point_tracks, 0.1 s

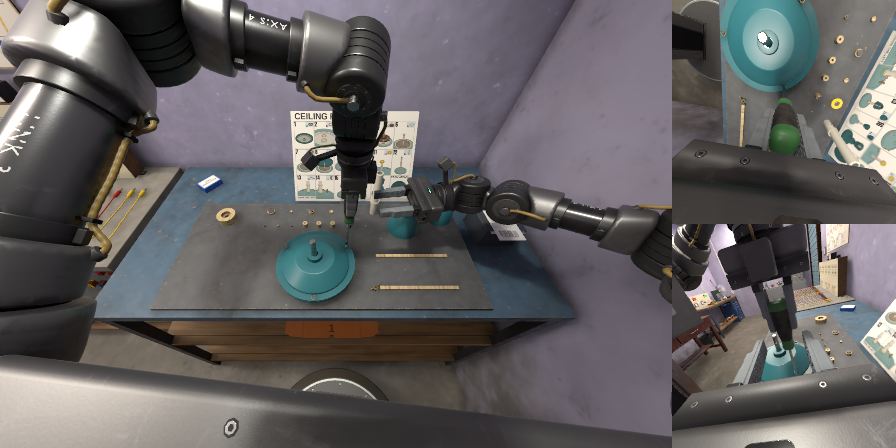R 107 -48 524, -99 11 -1, -9 -76 64, 50. L 34 -43 519, 0 64 77, 2 -77 64, 29. Base. Head 6 50. Camera 587, 0 -64 -77
0: (431.5, 197.1, 0.525)
1: (384.2, 213.5, 0.501)
2: (377.6, 192.3, 0.546)
10: (352.9, 160.2, 0.426)
11: (349.4, 197.2, 0.534)
12: (349.9, 212.4, 0.503)
base: (0.000, 0.000, 0.000)
head: (0.099, 0.872)

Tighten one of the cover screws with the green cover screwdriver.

0: (431.5, 197.1, 0.525)
1: (384.1, 213.6, 0.501)
2: (377.5, 192.3, 0.546)
10: (352.7, 160.7, 0.429)
11: (347.3, 202.1, 0.527)
12: (351.6, 207.6, 0.515)
